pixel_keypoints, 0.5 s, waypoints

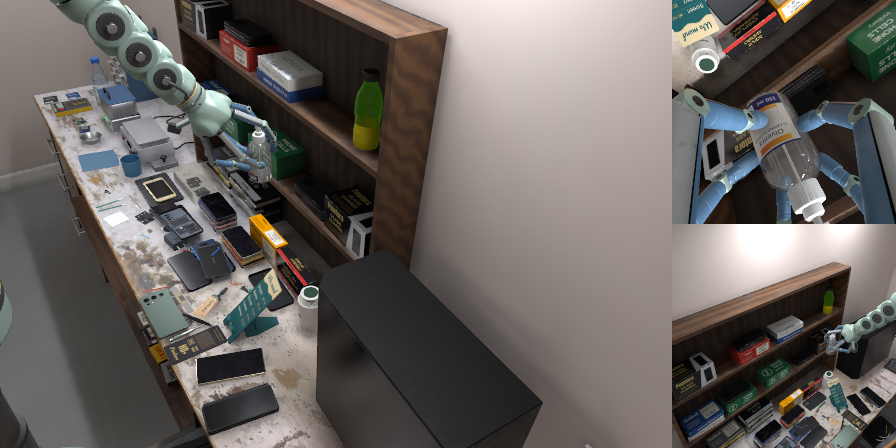R -170 -150 1162, 50 43 75, 68 -74 -4, 58, tips 0 -35 190, 28 -9 191, 21 29 191, -21 28 191, -27 -9 191. Camera 1059, 4 -79 -61

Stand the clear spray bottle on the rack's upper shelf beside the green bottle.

R401269445429343446451310444t500506499i484506495m491487496r509487496l515505495
